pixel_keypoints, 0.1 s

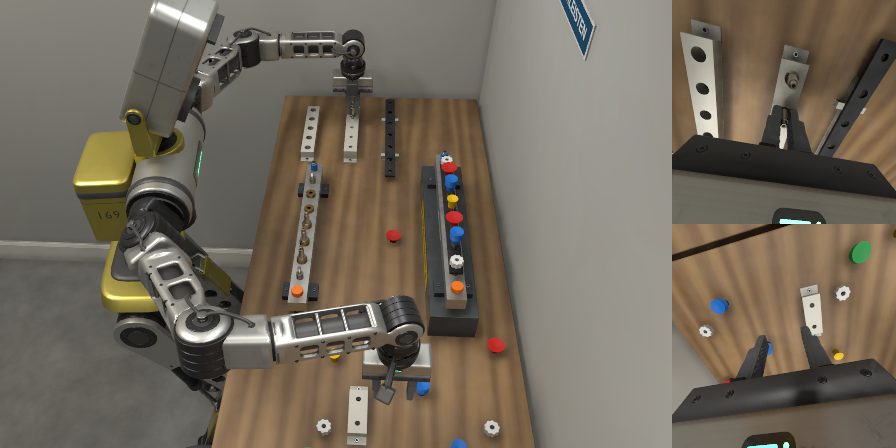R 100 292 1091, 1 70 71, -100 -3 5, 46. L 49 -332 1813, 1 70 71, 100 3 -5, 10. Base. Camera 1113, -2 -70 -71

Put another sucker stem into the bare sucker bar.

R560691500 L515263483518318484511318484 B500500500
